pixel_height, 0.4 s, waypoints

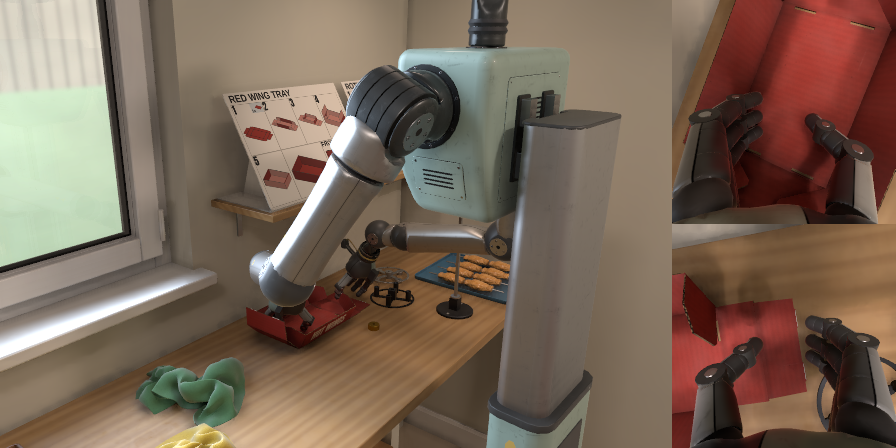R 34 724 1595, -36 87 34, 68 0 73, 50, tips 0 -34 145, 23 32 147, 0 33 147, -23 33 147. L -116 731 1409, 4 85 53, 93 16 -34, 49, tips 0 34 145, 23 -32 147, 0 -33 147, -23 -33 146. Base. Camera 757, 0 31 95, 100 0 0

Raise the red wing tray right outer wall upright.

R345290031500500500499t500500499i500500500m500499501r500500500 L290327010499499503507t500507501i500500500m500500500r500500500 B500500500
